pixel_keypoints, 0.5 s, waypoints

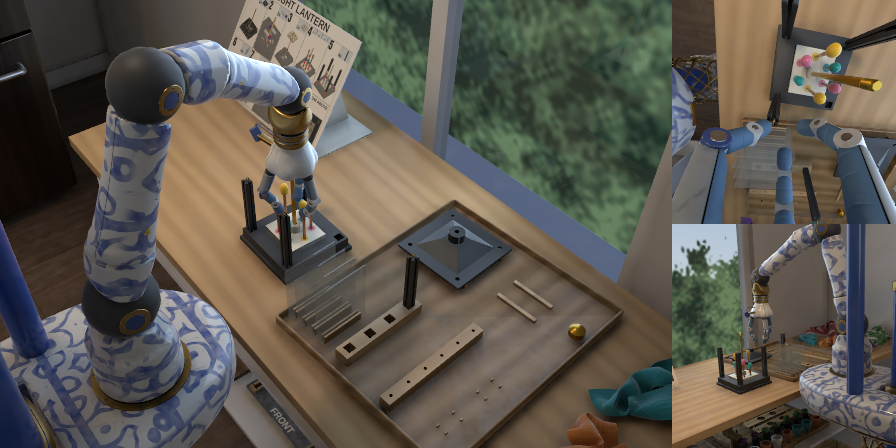R -78 -37 1421, -1 71 70, 96 -20 22, 34, tips 0 -25 147, 21 13 147, -21 13 146. Base. Camera 1135, 0 -73 -68

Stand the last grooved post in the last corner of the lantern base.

R508386471491464477522466467t500500499i500500500m500500500 B500500500
